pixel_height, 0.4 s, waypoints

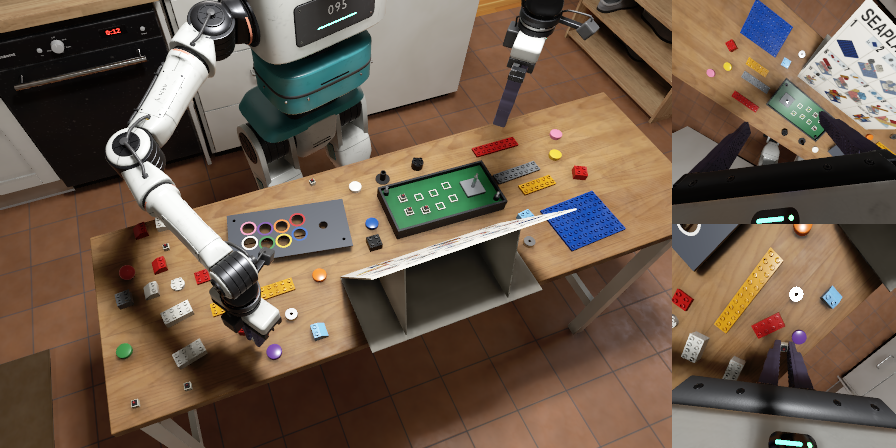R -169 979 379, 0 100 -1, 81 -1 -58, 13. L 352 723 792, 0 100 0, -43 0 -91, 128. Base. Camera 1046, -1 83 55, 100 1 0

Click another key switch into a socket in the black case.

R289279074501517499487 L508097323 B500500500
